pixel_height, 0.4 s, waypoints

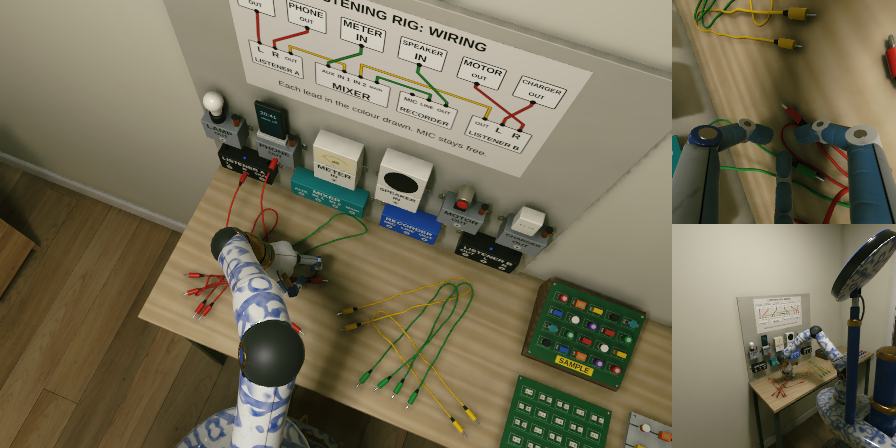R -50 1232 386, 57 82 6, -82 57 -4, 26, tips 0 -21 132, 18 10 132, -18 10 132. Base. Camera 1282, 1 93 38, 100 -1 0

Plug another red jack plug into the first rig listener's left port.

R307272039499503502499t500501500i499499500m500500500 B500500500
